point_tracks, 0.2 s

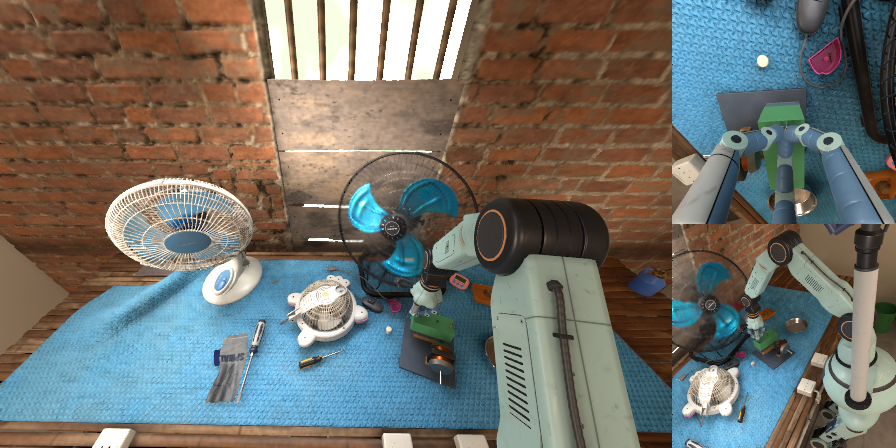R 288 306 777, 0 80 60, 81 -35 46, 0, tips 0 -8 145, 6 4 145, -6 5 145. Base. Camera 1569, 0 -80 -60
0: (426.5, 289.7, 0.704)
1: (416.1, 312.7, 0.772)
2: (419.8, 309.6, 0.781)
3: (0.000, -0.008, 0.145)
4: (0.006, 0.004, 0.145)
5: (-0.006, 0.005, 0.145)
base: (0.000, 0.000, 0.000)

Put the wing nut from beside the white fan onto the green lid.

0: (426.1, 289.9, 0.705)
1: (415.7, 312.9, 0.773)
2: (419.5, 309.9, 0.782)
3: (0.000, -0.006, 0.144)
4: (0.001, 0.001, 0.142)
5: (-0.001, 0.001, 0.142)
